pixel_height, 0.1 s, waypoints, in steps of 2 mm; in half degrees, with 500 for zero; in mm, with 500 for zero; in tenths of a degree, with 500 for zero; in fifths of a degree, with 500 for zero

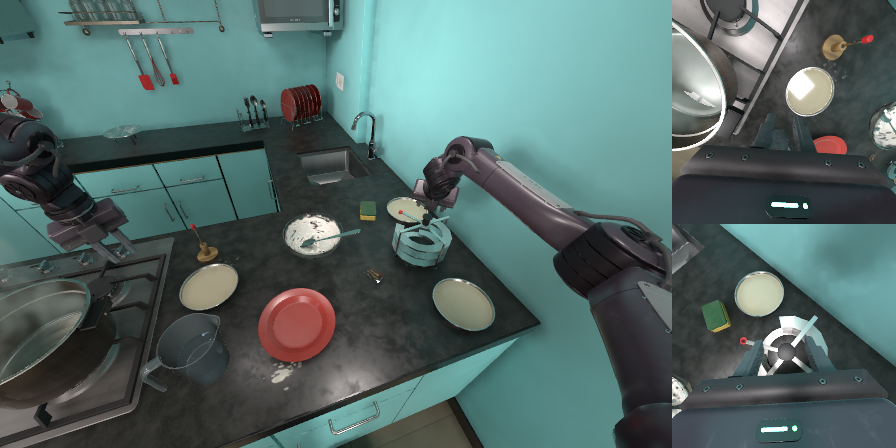R 293 474 620, 23 82 52, 91 0 -41, 59. L -493 435 390, 8 99 8, 71 -11 70, 25. Base. Head -5 41. Camera 1554, 0 66 75, 100 0 0

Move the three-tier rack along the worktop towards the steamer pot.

R430205538500500500500 L121251559501500500500 B500499500 E496499
